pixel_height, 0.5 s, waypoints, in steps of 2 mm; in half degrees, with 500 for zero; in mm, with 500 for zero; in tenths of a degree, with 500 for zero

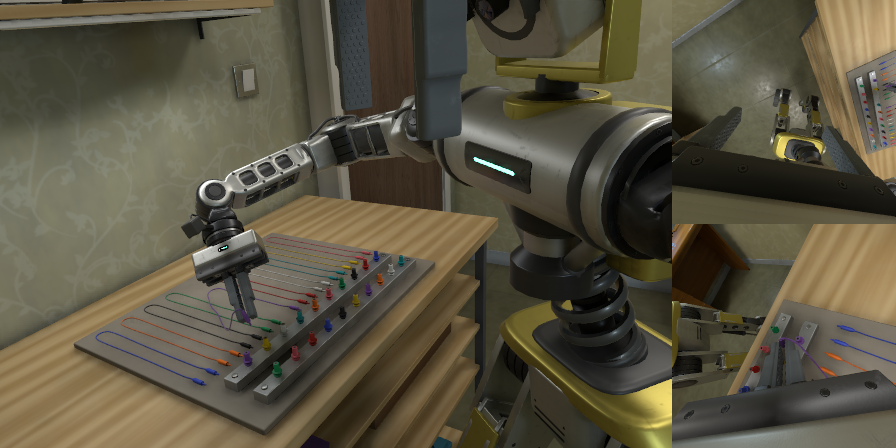R -180 406 709, 27 68 -68, -95 28 -10, 6. L 27 44 308, 0 100 0, -29 0 96, 110. Base. Camera 1312, -3 36 93, 100 10 0

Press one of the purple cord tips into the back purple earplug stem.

R242335439487480531494 L389100634 B501500500
